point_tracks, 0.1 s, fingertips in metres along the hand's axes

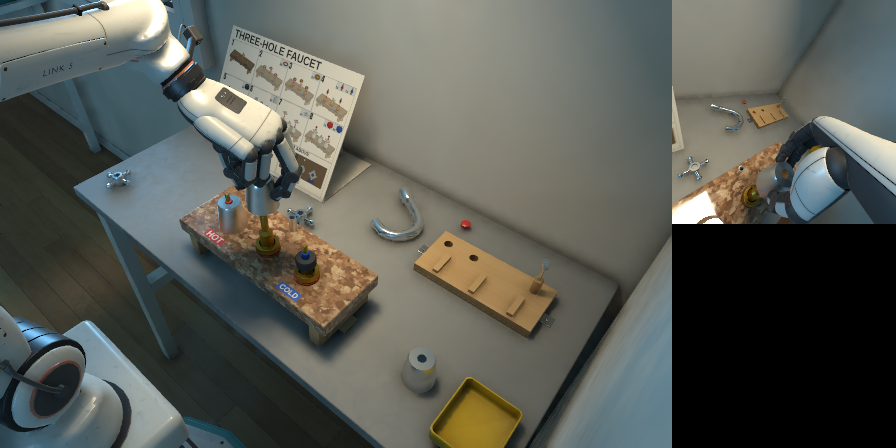R -128 -69 828, 2 71 70, 97 17 -19, 45, tips 22 32 177, 34 98 178, 9 98 178, -15 61 80, -31 59 72. Base. Camera 777, -1 -71 -70
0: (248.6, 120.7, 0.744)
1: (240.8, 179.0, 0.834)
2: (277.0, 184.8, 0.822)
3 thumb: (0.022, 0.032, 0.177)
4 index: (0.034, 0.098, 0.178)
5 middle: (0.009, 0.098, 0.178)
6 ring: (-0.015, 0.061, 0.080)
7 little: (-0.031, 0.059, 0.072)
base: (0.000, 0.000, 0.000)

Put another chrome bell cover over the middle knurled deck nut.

0: (249.6, 135.0, 0.761)
1: (244.8, 191.4, 0.850)
2: (272.1, 196.1, 0.841)
3 thumb: (0.023, 0.048, 0.174)
4 index: (0.033, 0.091, 0.177)
5 middle: (0.009, 0.090, 0.176)
7 little: (-0.030, 0.059, 0.072)
